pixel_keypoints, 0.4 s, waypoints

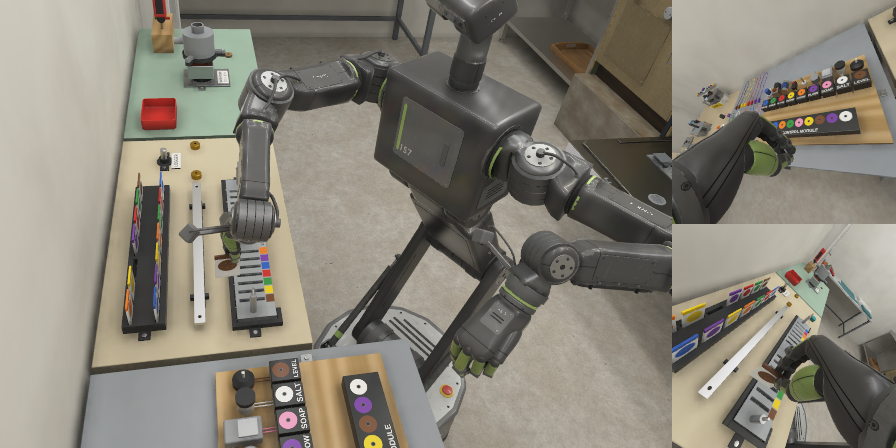R -203 62 1091, -10 71 70, -32 -69 65, 0, tips 15 40 124, 23 55 125, 7 54 125, -10 41 57, -22 42 52. L 206 225 885, -10 74 67, 75 -39 54, 0, tips 15 -42 124, 24 -50 125, 6 -50 125, -10 -42 60, -22 -40 55. Base. Camera 947, 9 -73 -67

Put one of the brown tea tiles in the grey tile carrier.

R422516536423581534422570534t501511496i500494498m499494498r500500500l501499501 L645637500t500498499i499501500m500501499r500500499l501501499 B500500500
